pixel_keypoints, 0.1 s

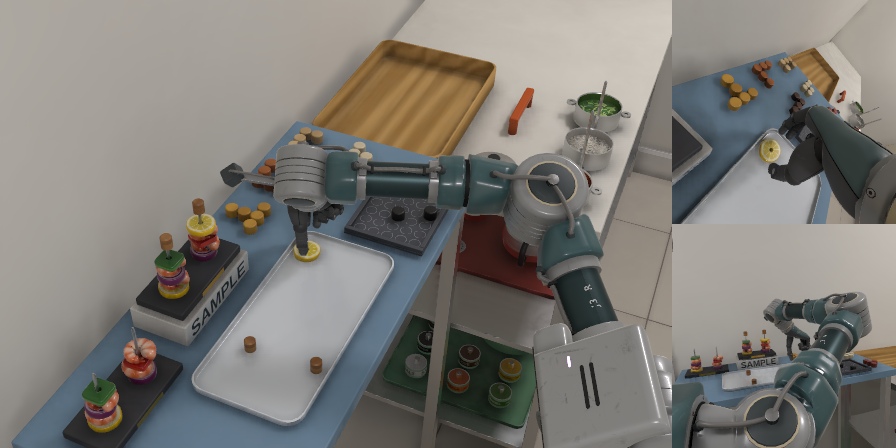R -45 15 1380, 0 75 66, 17 -65 74, 49, tips 15 15 124, 23 79 126, 6 78 125, -10 40 66, -22 39 59. Base. Camera 957, 0 -76 -65

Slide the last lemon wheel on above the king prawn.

R469425502466535503474495501t499500500i500500500r500500500l500500500 B500500500
